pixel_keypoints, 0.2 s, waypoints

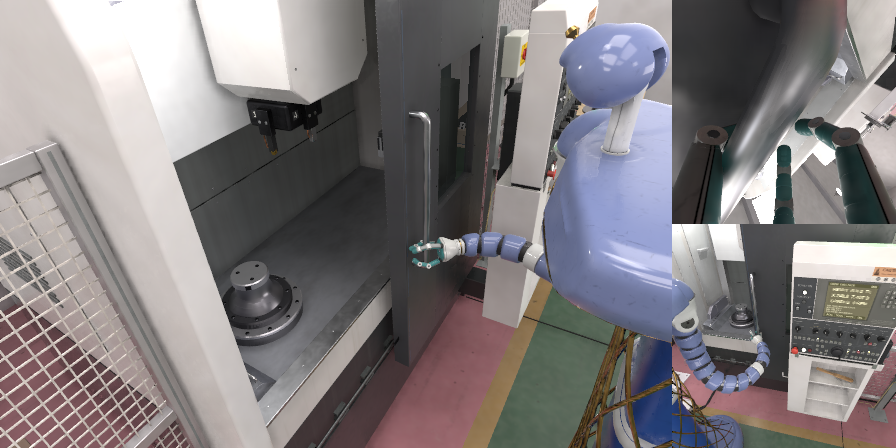R 293 110 1585, -99 15 -3, 11 54 -83, 36, tips 0 -32 148, 20 11 146, -20 11 147. Camera 2113, -11 -83 -55

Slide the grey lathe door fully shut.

R603548478569551472572561481t500514498i500500500m500501500
